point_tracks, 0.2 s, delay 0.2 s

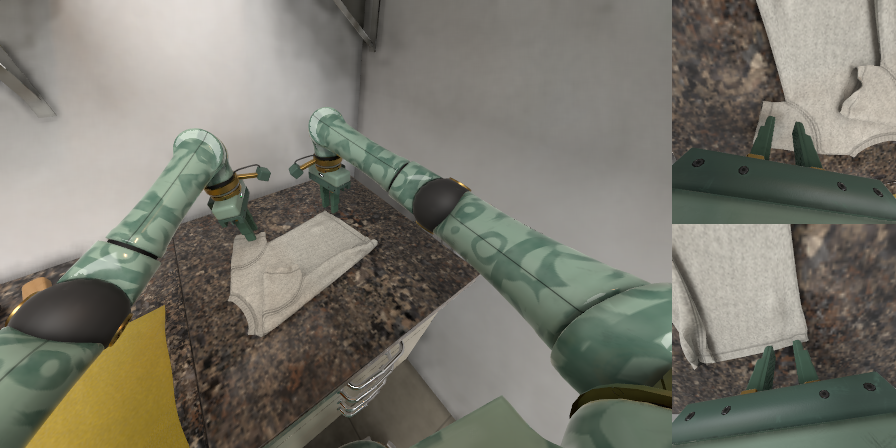R -16 -52 629, 2 74 67, -68 -48 55, 26. L -210 18 555, 16 71 69, 18 67 -72, 26. Base. Head -20 43. Camera 860, 0 -73 -68
0: (327.3, 165.5, 0.548)
1: (334.8, 208.2, 0.616)
2: (323.9, 201.0, 0.642)
10: (226.2, 191.4, 0.472)
11: (249.3, 236.8, 0.539)
12: (251.1, 224.0, 0.572)
base: (0.000, 0.000, 0.000)
head: (-0.351, 0.752)

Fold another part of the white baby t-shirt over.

0: (322.6, 165.6, 0.562)
1: (329.6, 206.9, 0.632)
2: (319.0, 199.7, 0.656)
10: (223.1, 189.1, 0.490)
11: (245.2, 233.4, 0.556)
12: (247.1, 221.2, 0.589)
